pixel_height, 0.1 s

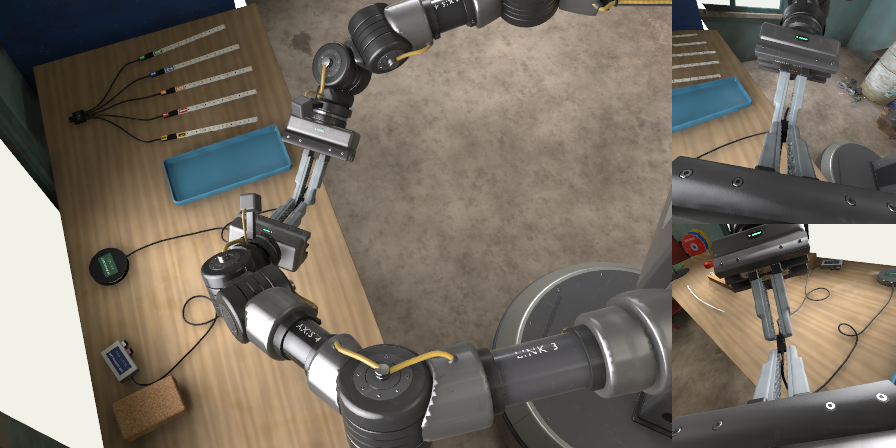R -106 1058 590, -32 51 -80, -92 2 38, 9. L -118 1042 558, 33 50 80, 93 0 -38, 9. Camera 1145, -5 89 45, 100 5 0

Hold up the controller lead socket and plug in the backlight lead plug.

R304193088500500500491 L295206103501500500491
